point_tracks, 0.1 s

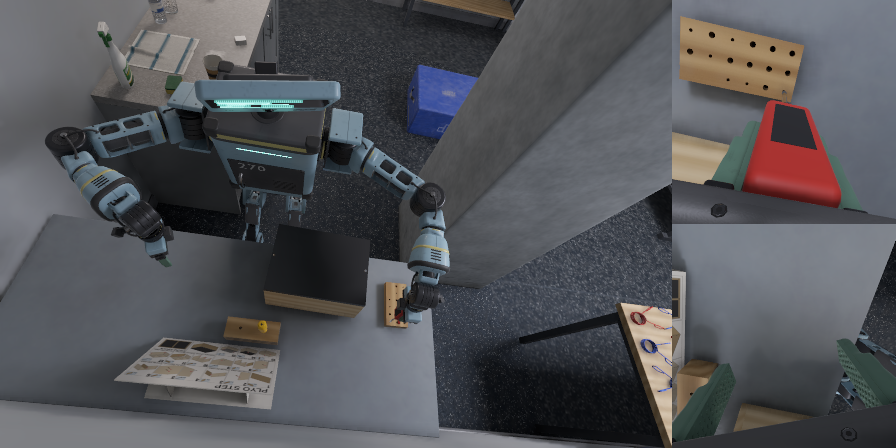R -539 82 1014, -15 47 87, -35 -85 40, 90. L 237 315 1147, -14 48 86, -8 87 -49, 42. Base. Camera 2058, 15 -47 -87
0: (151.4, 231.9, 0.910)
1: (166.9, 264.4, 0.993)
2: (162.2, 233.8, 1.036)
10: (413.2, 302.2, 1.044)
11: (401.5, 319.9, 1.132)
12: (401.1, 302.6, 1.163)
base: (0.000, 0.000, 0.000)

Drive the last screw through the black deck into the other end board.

0: (151.6, 232.3, 0.910)
1: (167.0, 264.7, 0.993)
2: (162.3, 234.1, 1.036)
10: (412.3, 302.6, 1.051)
11: (400.7, 318.7, 1.142)
12: (400.4, 304.2, 1.168)
